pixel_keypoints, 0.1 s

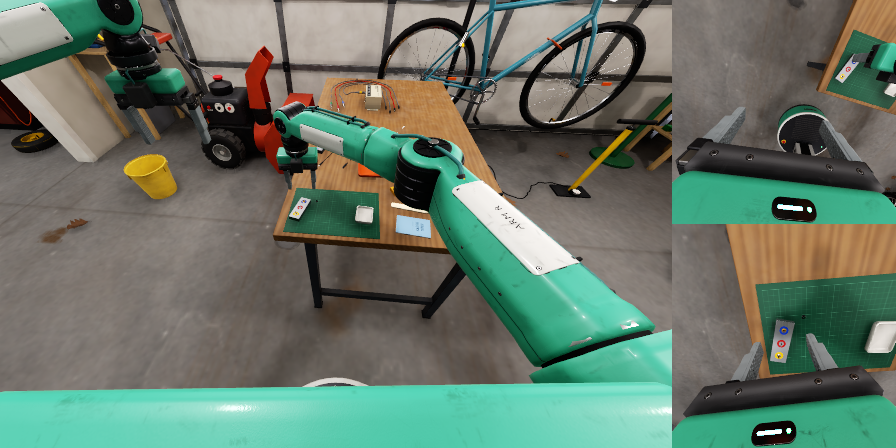R -109 -125 757, 1 66 76, 100 -1 0, 64. L -337 -184 505, 0 66 75, 100 -1 1, 110. Camera 573, 0 -66 -75

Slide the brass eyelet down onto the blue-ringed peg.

R459379467448432470480432471 L307273500372369500310369500
